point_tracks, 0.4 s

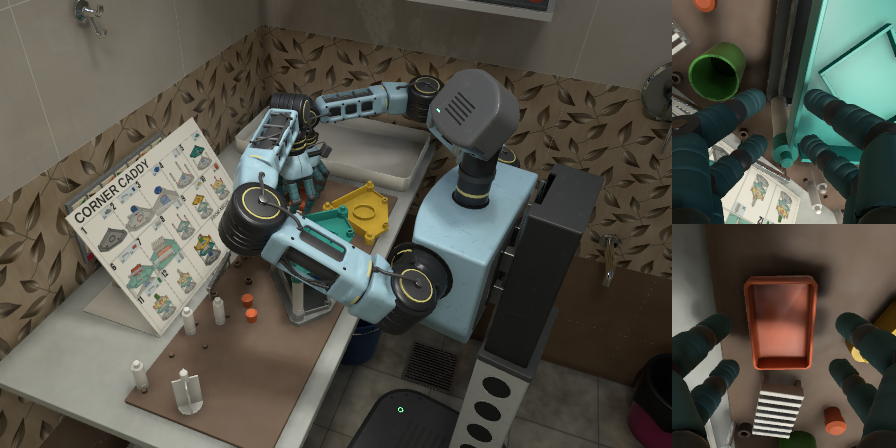R -85 -100 1464, -4 78 62, 96 21 -20, 67, tips 19 -42 131, 19 42 131, -19 42 131, -19 -42 131. L -90 -41 1192, 0 83 55, 50 48 -72, 24, tips 19 21 131, 19 -20 131, -19 -20 131, -19 20 131. Base. Camera 904, 4 -78 -63
0: (303.5, 147.3, 1.389)
1: (288.1, 182.7, 1.473)
2: (318.7, 189.1, 1.455)
3: (0.019, -0.042, 0.131)
4: (0.019, 0.042, 0.131)
5: (-0.019, 0.042, 0.131)
6: (-0.019, -0.042, 0.131)
10: (291.4, 155.0, 1.126)
11: (298.6, 208.8, 1.176)
12: (289.6, 199.7, 1.208)
13: (0.019, 0.021, 0.131)
14: (0.019, -0.020, 0.131)
15: (-0.019, -0.020, 0.131)
16: (-0.019, 0.020, 0.131)
base: (0.000, 0.000, 0.000)

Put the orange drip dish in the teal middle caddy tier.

0: (303.3, 147.3, 1.389)
1: (287.9, 182.7, 1.473)
2: (318.7, 189.1, 1.455)
10: (251.6, 161.5, 1.158)
11: (267.2, 209.7, 1.221)
12: (250.5, 205.4, 1.238)
